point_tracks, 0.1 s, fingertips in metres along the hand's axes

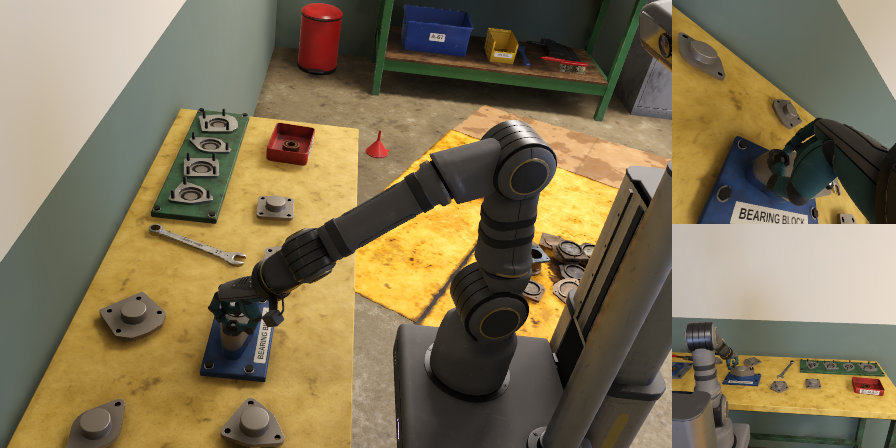R -162 165 1066, -12 80 59, -90 -34 27, 4, tips 15 27 90, 15 50 91, 6 37 53. Base. Camera 836, 11 -81 -58
0: (235.5, 269.6, 0.995)
1: (239.2, 329.8, 1.062)
2: (226.3, 324.1, 1.069)
3 thumb: (0.015, 0.027, 0.090)
4 index: (0.015, 0.050, 0.091)
5 middle: (0.006, 0.037, 0.053)
base: (0.000, 0.000, 0.000)

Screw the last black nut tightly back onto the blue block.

0: (235.6, 270.5, 0.992)
1: (236.2, 331.3, 1.058)
2: (230.4, 323.0, 1.070)
3 thumb: (0.017, 0.041, 0.083)
4 index: (0.019, 0.035, 0.082)
